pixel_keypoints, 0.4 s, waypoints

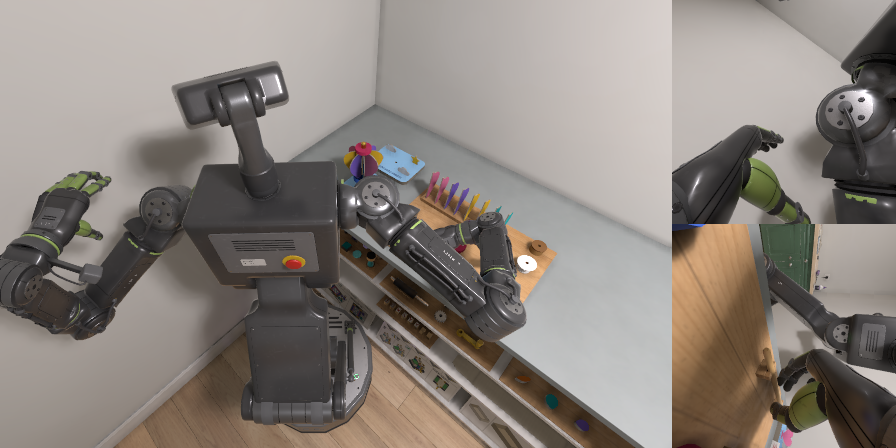R 238 61 1016, -48 -8 87, -76 54 -37, 22, tips 15 28 124, 24 66 125, 7 66 125, -10 41 65, -21 40 58. L -482 -33 692, -11 -10 99, -15 99 8, 96, tips 15 12 123, 21 -106 124, 4 -106 125, -13 -107 122, -28 -104 102. Base. Camera 879, -4 -61 -79

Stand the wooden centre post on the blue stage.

R603528508577522507571533509t500500500i500499500m500500500r500499501l500499501 L224480500262516500268433500 B500500500
